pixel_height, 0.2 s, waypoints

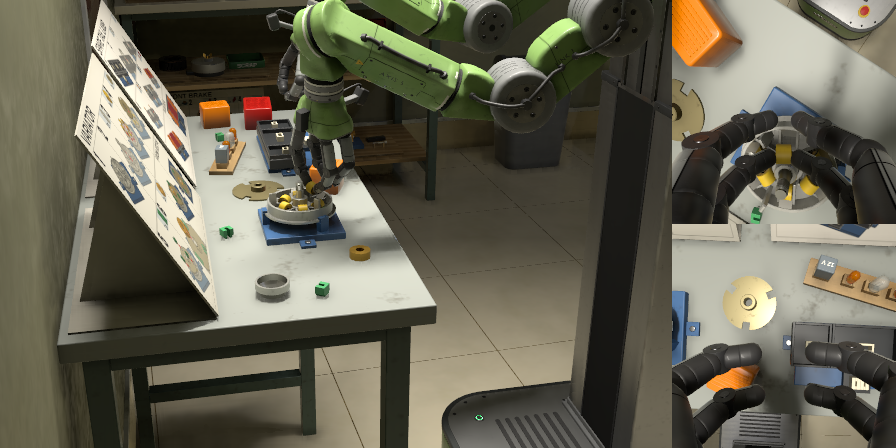R -80 464 1595, -33 94 -9, -26 0 97, 30, tips 18 -23 131, 18 23 131, -18 23 131, -18 -23 131. L -30 533 1390, -4 98 19, 65 17 -74, 10, tips 18 13 147, 18 -13 146, -18 -13 146, -18 14 147. Base. Camera 605, 0 40 91, 100 1 0

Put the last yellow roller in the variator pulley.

R293100141500500500501t500500500i500500500m500500500r500500500 L320177072500500500501t500501500i500500500m500503499r500496499 B500500500
